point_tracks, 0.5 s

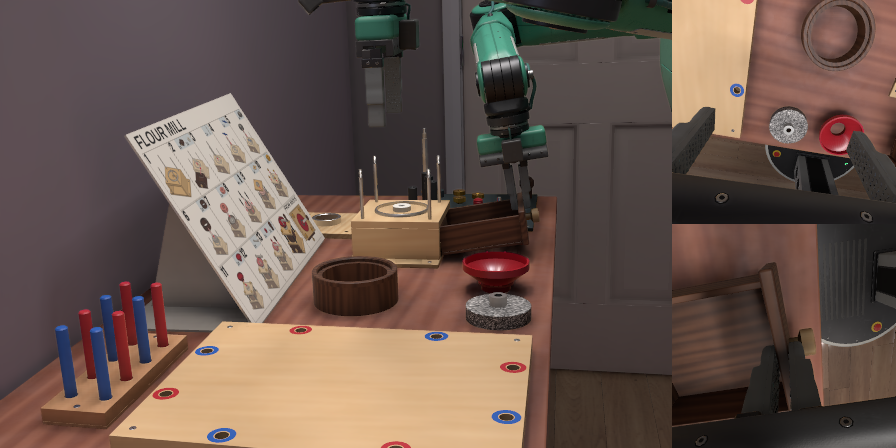R 313 -38 1463, 19 95 23, 96 -14 -23, 9. L 65 -148 1119, 6 96 26, 24 -27 93, 110. Base. Camera 1253, -6 -96 -26
0: (509.1, 131.3, 1.436)
1: (510.8, 201.7, 1.467)
2: (528.2, 199.1, 1.460)
10: (380.6, 14.4, 1.088)
11: (393.6, 102.3, 1.180)
12: (375.2, 117.0, 1.058)
base: (0.000, 0.000, 0.000)

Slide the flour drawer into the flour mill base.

0: (506.5, 139.7, 1.434)
1: (503.1, 209.6, 1.467)
2: (515.1, 209.3, 1.462)
